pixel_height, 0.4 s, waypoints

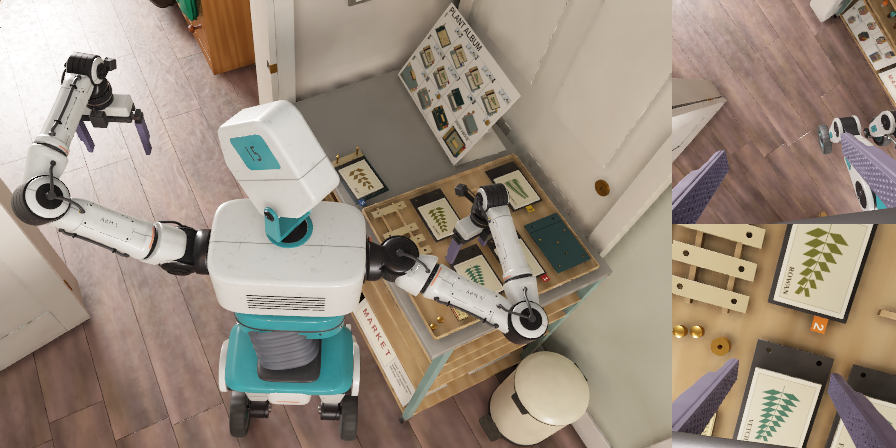R 419 1407 788, -1 100 1, 85 0 52, 102. L -481 1162 917, 0 100 0, 100 0 -2, 128. Base. Camera 1476, 4 85 52, 100 -4 0

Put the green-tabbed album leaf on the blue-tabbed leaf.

R475258065499513499500 L118146314 B500500500
